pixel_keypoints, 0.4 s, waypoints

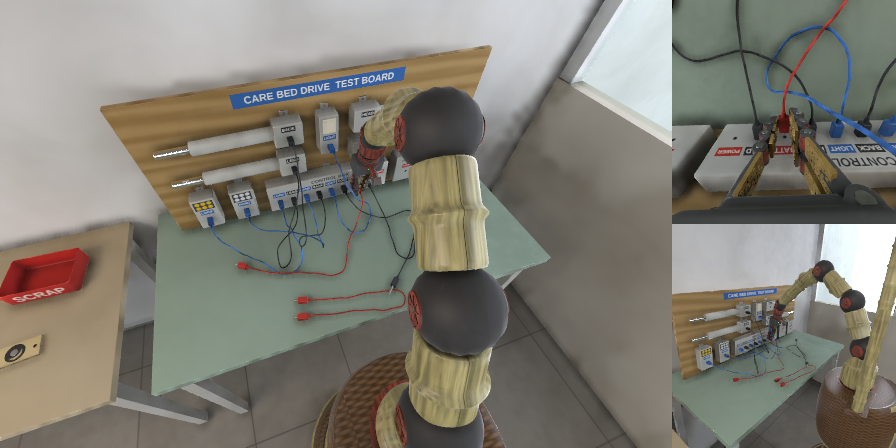R 82 -128 1043, -9 40 91, -94 26 -21, 17. Base. Head -19 52. Camera 1648, 0 -61 -79

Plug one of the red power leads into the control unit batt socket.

R526409514523437510517439514 B500500500 E500500
